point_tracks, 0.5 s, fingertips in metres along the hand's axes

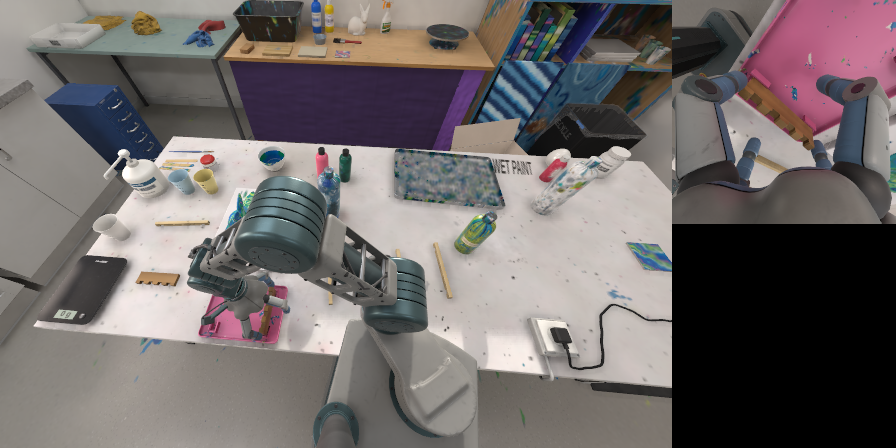R -210 247 705, 17 56 81, 9 -83 56, 126, tips 0 -73 157, 67 0 158, 0 72 157, -66 0 158. Base. Head 17 56. Camera 777, 0 -56 -83
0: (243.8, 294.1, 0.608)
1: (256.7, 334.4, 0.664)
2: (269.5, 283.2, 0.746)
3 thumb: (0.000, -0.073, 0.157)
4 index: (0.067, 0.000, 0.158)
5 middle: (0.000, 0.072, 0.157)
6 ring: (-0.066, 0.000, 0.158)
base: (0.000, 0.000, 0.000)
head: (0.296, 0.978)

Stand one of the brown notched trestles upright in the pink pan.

0: (245.0, 295.1, 0.617)
1: (258.3, 332.0, 0.678)
2: (269.6, 286.4, 0.751)
3 thumb: (0.000, -0.069, 0.158)
5 middle: (0.000, 0.067, 0.158)
